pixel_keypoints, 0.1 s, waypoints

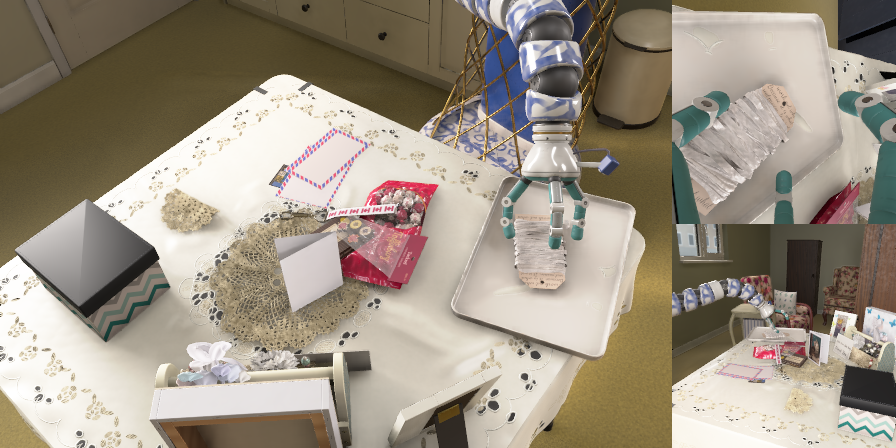R 346 17 1023, -1 99 12, -93 4 -37, 107, tips 0 -61 147, 53 31 147, -54 31 146. Camera 870, -9 -67 -74

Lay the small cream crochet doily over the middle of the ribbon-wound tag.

R681384502702492497653495507t500512500i486491500m515491501
